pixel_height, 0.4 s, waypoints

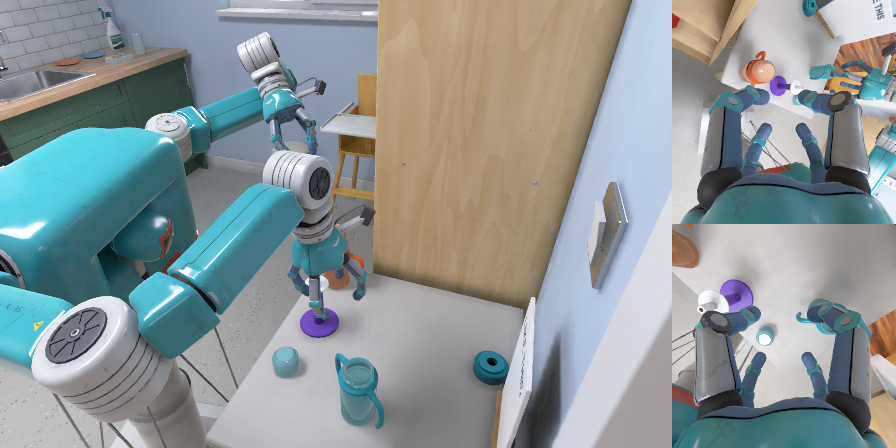R -22 468 502, 16 98 7, -27 11 -96, 69, tips 0 -41 123, 41 0 123, 0 41 123, -41 0 123. L -81 359 794, 37 77 -52, 70 -60 -39, 46, tips 0 29 123, 30 0 123, 0 -30 123, -29 0 123. Base. Camera 657, -2 56 83, 100 3 0

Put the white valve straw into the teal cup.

R309254189511509483501t500501500i500500500m500500500r500500500 L300151299500500500499t500499500i500500500m500500500r499500501
